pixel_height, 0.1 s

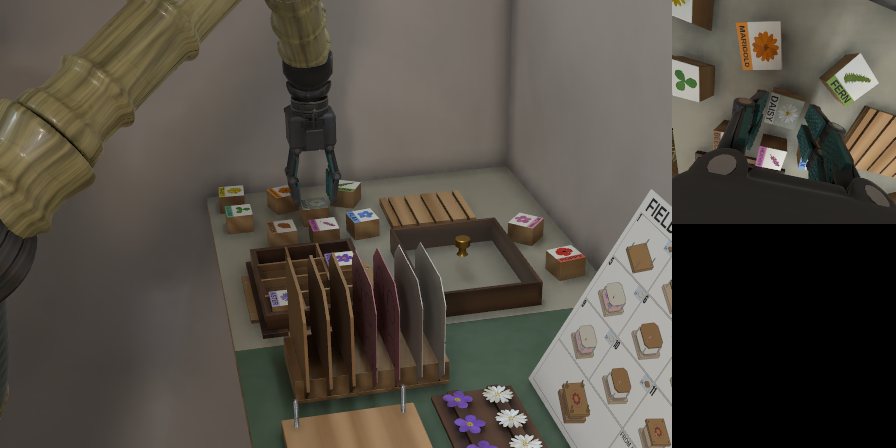R -68 772 1747, 0 100 -1, 98 1 17, 51. Base. Camera 832, -2 43 90, 100 4 0

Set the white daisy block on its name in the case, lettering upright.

R312192055500499500500 B500500500
